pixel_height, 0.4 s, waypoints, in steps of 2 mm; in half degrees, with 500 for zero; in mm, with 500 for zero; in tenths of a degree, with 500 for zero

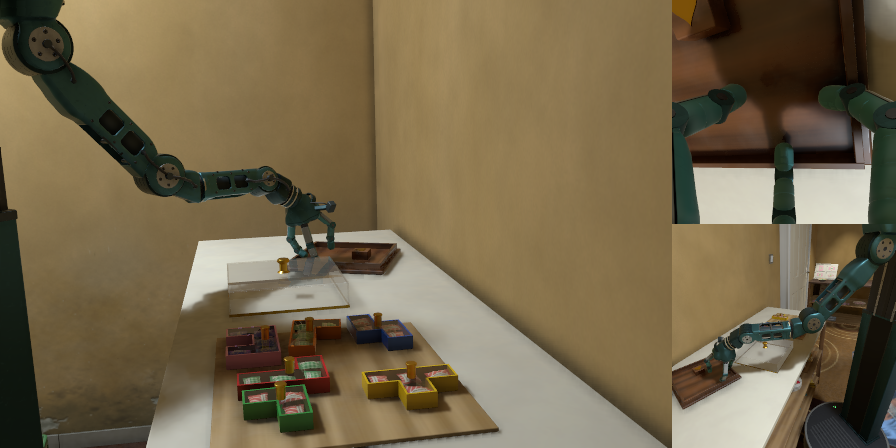R -63 377 1660, 28 95 16, -82 32 -47, 65, tips 0 -44 152, 36 21 152, -33 19 152. Base. Camera 1214, -1 18 98, 100 3 0

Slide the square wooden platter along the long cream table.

R293253416497496505509t500500500i503502501m490506502 B500500500
